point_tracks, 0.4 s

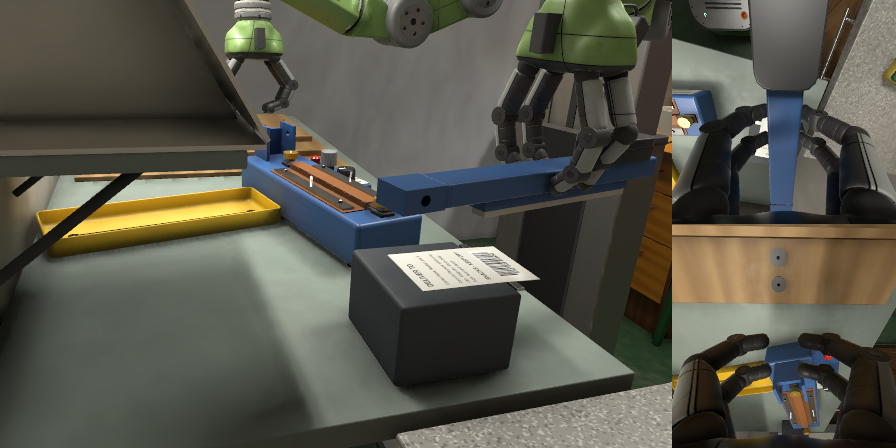R -134 -185 994, 1 98 20, 94 -7 34, 28, tips 19 -22 131, 18 22 130, -18 22 131, -18 -22 131. L 196 -48 535, -5 94 35, 52 32 -79, 29, tips 18 22 146, 18 -23 146, -18 -23 146, -18 22 146. Base. Camera 292, 5 -94 -35
0: (252.9, 39.3, 0.970)
1: (241.3, 113.6, 0.985)
2: (269.0, 113.3, 1.002)
3: (0.019, -0.022, 0.131)
4: (0.018, 0.022, 0.130)
5: (-0.018, 0.022, 0.131)
6: (-0.018, -0.022, 0.131)
10: (576.8, 31.6, 0.493)
11: (573.6, 177.2, 0.516)
12: (530.2, 163.6, 0.555)
13: (0.018, 0.022, 0.146)
14: (0.018, -0.023, 0.146)
15: (-0.018, -0.023, 0.146)
16: (-0.018, 0.022, 0.146)
base: (0.000, 0.000, 0.000)

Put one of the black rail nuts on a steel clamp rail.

0: (245.2, 76.1, 1.021)
1: (234.0, 146.1, 1.036)
2: (260.6, 145.5, 1.051)
3: (0.018, -0.022, 0.131)
5: (-0.018, 0.022, 0.130)
10: (576.3, 30.3, 0.493)
11: (566.3, 173.9, 0.521)
12: (535.9, 164.4, 0.548)
13: (0.018, -0.011, 0.129)
14: (0.019, 0.023, 0.118)
15: (-0.017, 0.023, 0.118)
16: (-0.017, -0.024, 0.118)
